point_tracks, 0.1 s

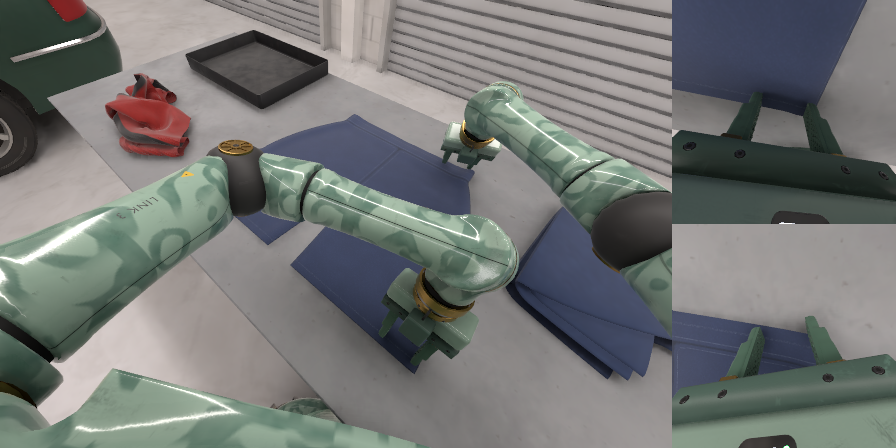R 309 -160 664, 16 21 97, 93 29 -21, 50. L 104 188 417, -21 74 64, 74 55 -39, 50. Base. Head 12 54. Camera 1271, 0 -58 -81
0: (474.2, 134.6, 0.548)
1: (443.1, 156.6, 0.671)
2: (471.8, 163.1, 0.656)
10: (434.5, 299.3, 0.340)
11: (419.5, 357.7, 0.403)
12: (382.2, 325.7, 0.431)
base: (0.000, 0.000, 0.000)
head: (0.202, 0.949)

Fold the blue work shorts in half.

0: (473.8, 135.9, 0.550)
1: (442.8, 157.5, 0.673)
2: (471.5, 164.1, 0.658)
10: (434.0, 299.6, 0.343)
11: (419.2, 357.6, 0.406)
12: (382.1, 325.8, 0.433)
